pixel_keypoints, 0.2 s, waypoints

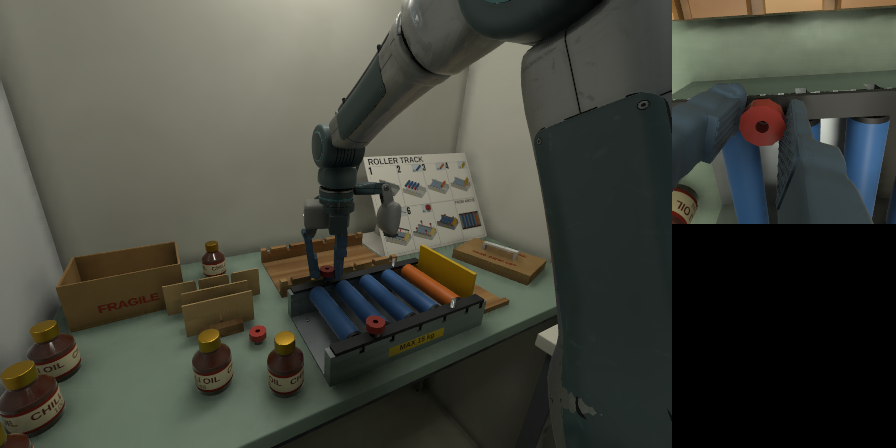R -4 97 606, -3 94 34, 99 -2 12, 28. Base. Camera 377, 3 -94 -34

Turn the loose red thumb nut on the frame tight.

R498489496487571504506572490 B500500500
